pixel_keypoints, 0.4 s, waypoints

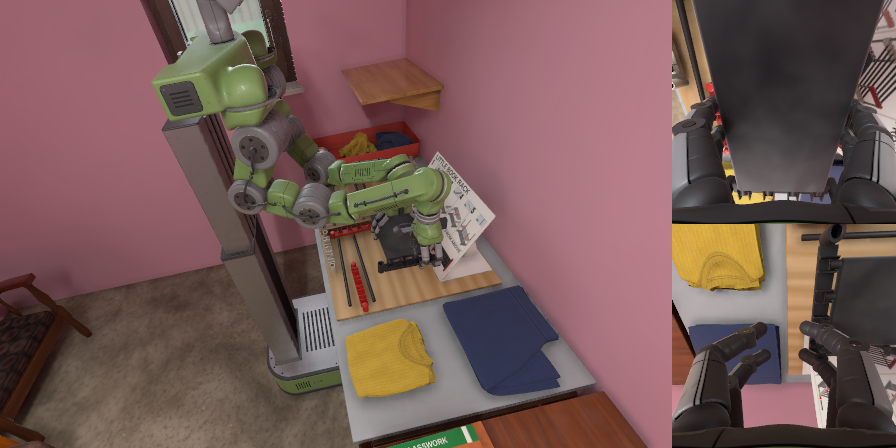R 256 96 924, 13 74 66, -16 -64 75, 35, tips 18 -26 146, 18 25 147, -18 26 147, -18 -25 147. L 211 19 1130, 9 73 68, 98 -19 6, 126, tips 18 76 145, 18 -77 145, -18 -77 144, -18 76 145. Base. Camera 952, -13 -74 -66

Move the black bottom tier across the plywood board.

R589502500592560496583536504t500501501i500500500m500500500r500500500 L561505523577536520541547521t500472507i500549507m500549508r500450506 B500500500
